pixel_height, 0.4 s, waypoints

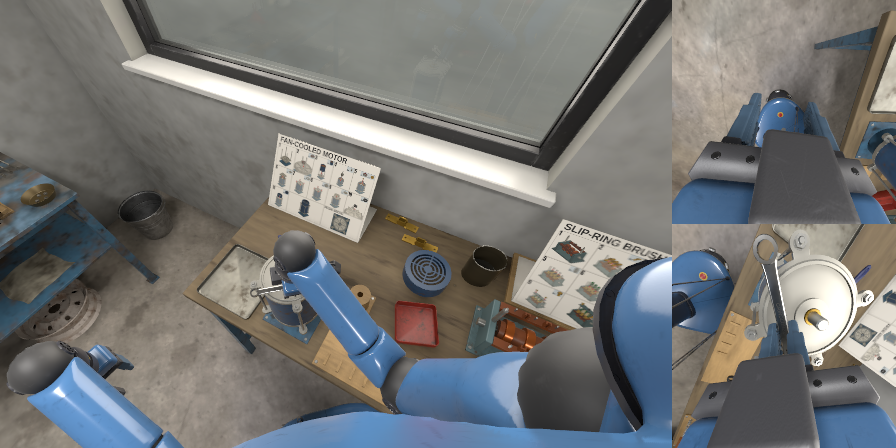R -112 670 319, -17 97 17, -23 -20 95, 13. L -498 729 124, -14 98 10, 58 0 81, 58. Base. Head -13 53. Camera 953, 0 80 60, 100 0 0

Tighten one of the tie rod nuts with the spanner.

R251299278500438489487 L111377224 B500500500 E501500
